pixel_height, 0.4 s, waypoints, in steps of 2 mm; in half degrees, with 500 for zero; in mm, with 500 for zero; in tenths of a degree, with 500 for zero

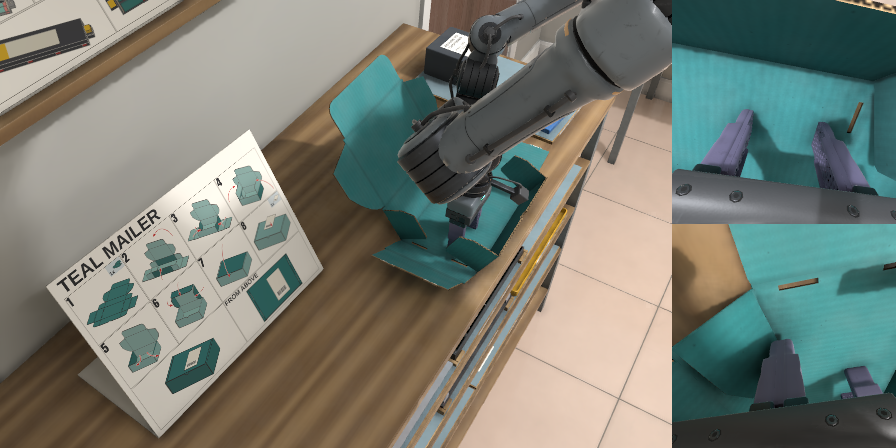R 228 987 1088, -17 95 -26, 85 0 -53, 0. L 237 1007 944, 0 100 0, -53 0 -85, 60. Base. Camera 1872, -1 72 69, 100 1 0

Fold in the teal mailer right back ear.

R475146455505500496501 L461234429500500500500 B500500500
